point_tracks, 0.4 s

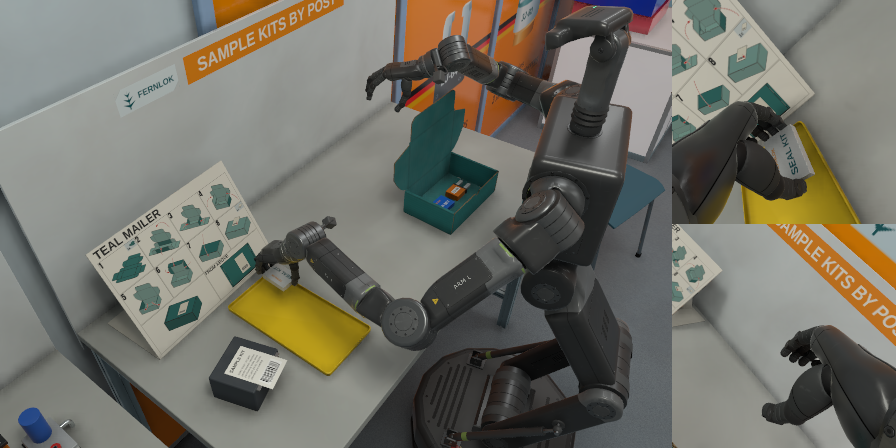R 130 -332 1554, -35 65 67, -91 -40 -9, 67, tips 15 6 124, 21 88 125, 4 88 125, -12 89 122, -27 90 109. L -137 125 1465, -1 73 68, 76 45 -47, 69, tips 16 -6 125, 21 -90 126, 4 -90 125, -13 -90 122, -27 -87 109. Base. Camera 1125, -2 -75 -66
0: (402.0, 62.9, 1.473)
1: (397.7, 106.8, 1.558)
2: (368.5, 93.5, 1.550)
3: (0.015, 0.006, 0.124)
4: (0.021, 0.088, 0.125)
5: (0.004, 0.088, 0.125)
6: (-0.012, 0.089, 0.122)
7: (-0.027, 0.090, 0.109)
10: (278.5, 238.4, 1.384)
11: (293.9, 280.8, 1.444)
12: (268.9, 263.7, 1.487)
13: (0.016, -0.006, 0.125)
14: (0.021, -0.090, 0.126)
15: (0.004, -0.090, 0.125)
16: (-0.013, -0.090, 0.122)
17: (-0.027, -0.087, 0.109)
base: (0.000, 0.000, 0.000)

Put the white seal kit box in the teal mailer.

0: (402.0, 62.8, 1.474)
1: (397.7, 106.9, 1.558)
2: (368.5, 93.4, 1.551)
4: (0.021, 0.087, 0.125)
10: (278.3, 208.9, 1.320)
11: (290.8, 252.5, 1.387)
12: (268.9, 237.5, 1.420)
13: (0.016, -0.025, 0.124)
14: (0.021, -0.078, 0.126)
15: (0.004, -0.084, 0.125)
16: (-0.012, -0.087, 0.122)
